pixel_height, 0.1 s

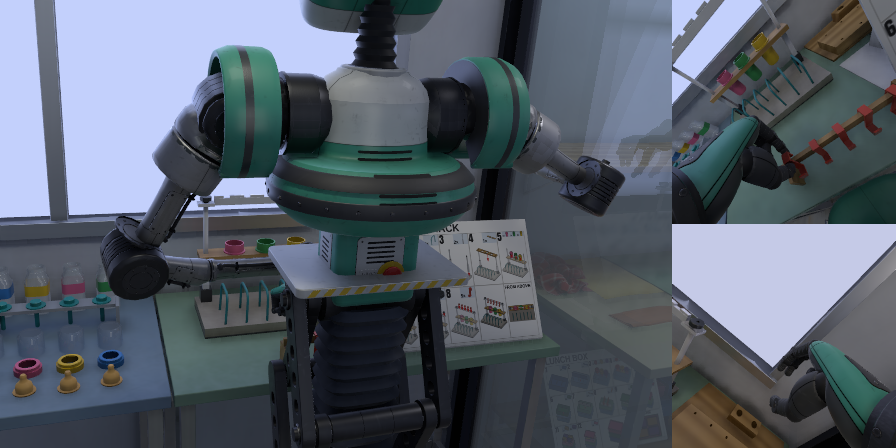R 214 368 1611, -20 91 35, -44 -41 80, 38, tips 15 20 124, 24 73 126, 7 73 125, -9 40 66, -21 39 60. L -44 645 1253, -1 100 1, 31 1 -95, 4, tips 15 -33 125, 16 -59 126, 7 -44 65, -10 -41 58, -22 -40 53. Base. Camera 724, 2 31 95, 100 -6 0

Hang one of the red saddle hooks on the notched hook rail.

R410171356500500500501t500500500m500501500r500500500l500500500 L296318105500500500496t501491498i501508498m500499500r500499499l500499499 B500500500
